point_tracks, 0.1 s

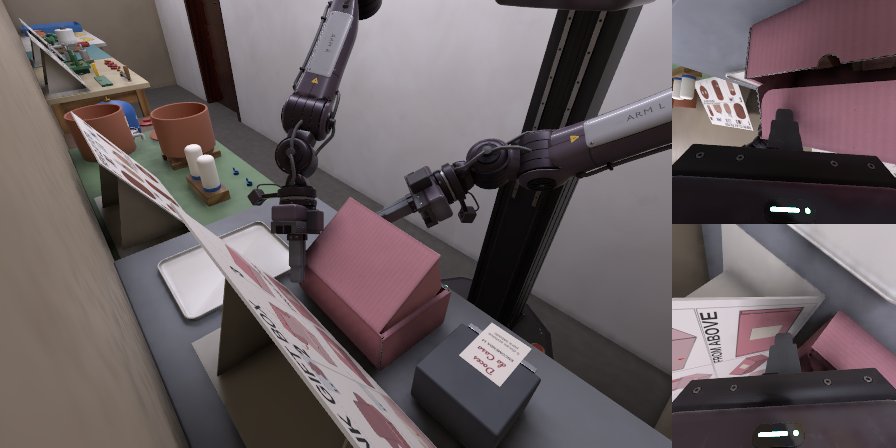R -68 91 624, 1 100 -5, 31 4 95, 0. L 78 -8 647, -86 44 28, 4 59 -81, 0. Base. Camera 510, -2 -81 -59
0: (296.3, 206.6, 0.630)
1: (294.1, 275.0, 0.615)
2: (298.8, 274.0, 0.634)
10: (439.0, 188.0, 0.614)
11: (378.2, 221.7, 0.639)
12: (376.7, 215.3, 0.655)
base: (0.000, 0.000, 0.000)

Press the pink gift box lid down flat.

0: (296.2, 207.0, 0.631)
1: (294.2, 275.3, 0.615)
2: (298.9, 274.3, 0.634)
10: (438.3, 192.8, 0.621)
11: (378.3, 226.2, 0.646)
12: (376.8, 219.9, 0.662)
